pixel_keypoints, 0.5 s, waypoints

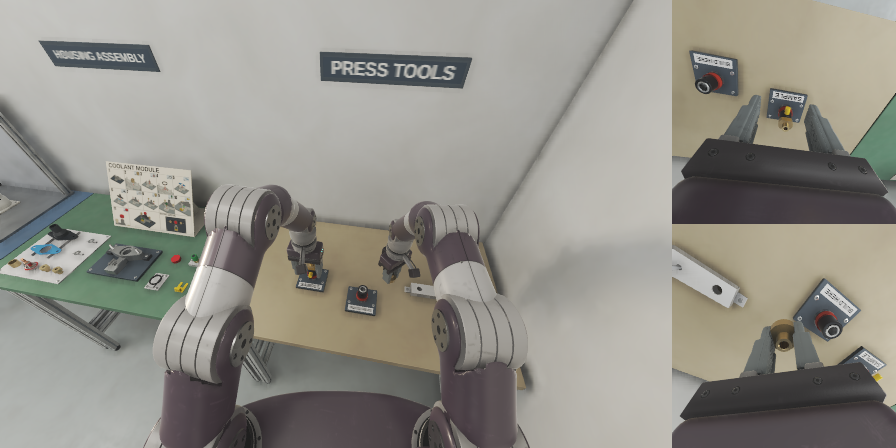R 186 177 871, 0 72 70, -82 40 -41, 27. L -87 147 803, 1 71 70, -98 -12 13, 60. Base. Camera 868, 0 -72 -70

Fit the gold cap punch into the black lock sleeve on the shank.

R535549495532578492530585498 L468531500459565500484571500 B500500500
